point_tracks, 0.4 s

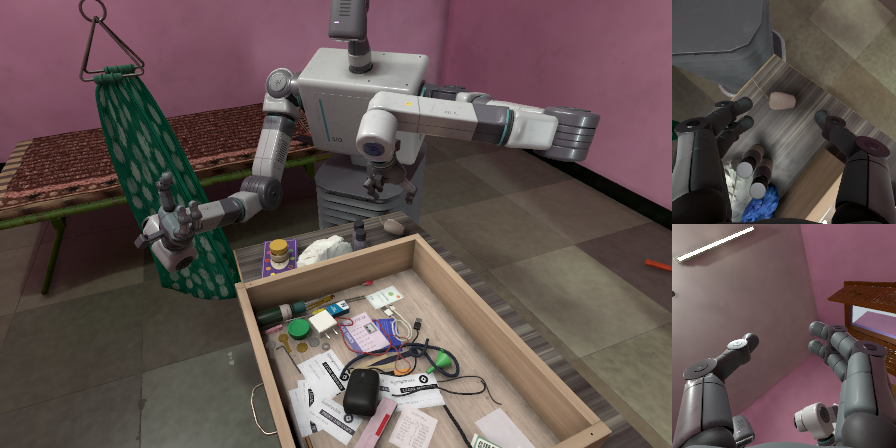R -288 -54 714, 34 -50 -80, 59 77 -24, 56, tips 0 -37 146, 12 36 146, -12 36 147. L 146 -73 1005, 26 47 84, 86 28 -42, 68, tips 0 43 146, 12 -42 147, -12 -42 146. Camera 673, -3 -81 -58
0: (175.4, 226.2, 0.810)
1: (166.2, 177.9, 0.723)
2: (186.6, 209.4, 0.705)
3: (0.000, -0.037, 0.146)
4: (0.012, 0.036, 0.146)
5: (-0.012, 0.036, 0.147)
10: (384.5, 167.0, 0.904)
11: (408.1, 198.8, 0.986)
12: (376.2, 190.3, 1.024)
13: (0.000, 0.043, 0.146)
14: (0.012, -0.042, 0.147)
15: (-0.012, -0.042, 0.146)

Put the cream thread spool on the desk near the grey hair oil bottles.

done
